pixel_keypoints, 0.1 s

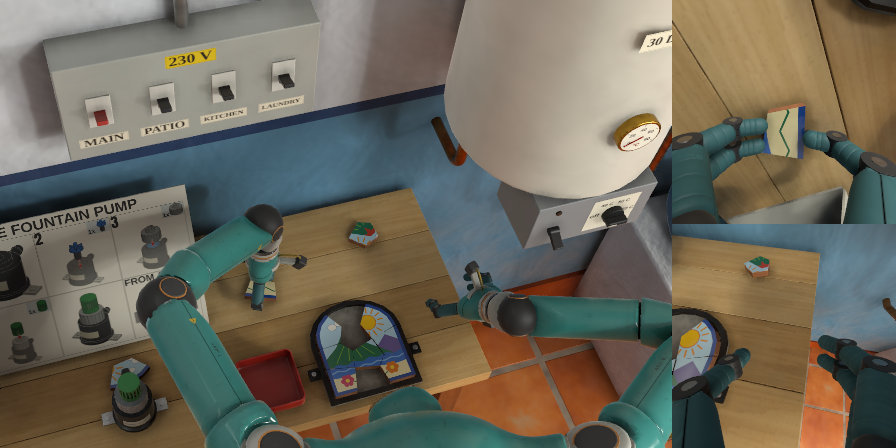R 224 134 2009, -38 -10 92, 85 -42 31, 74, tips 0 -46 145, 12 45 146, -12 45 147. L -146 128 2057, -7 55 83, -13 82 -55, 35, tips 0 27 130, 12 -24 130, -12 -26 131. Base. Camera 1811, 7 -54 -84

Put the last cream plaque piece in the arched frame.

R646617500593619499635585500t500500500i500500500m500500500 L426547499424607501427582497t500489495i500507498m500510497 B500500500
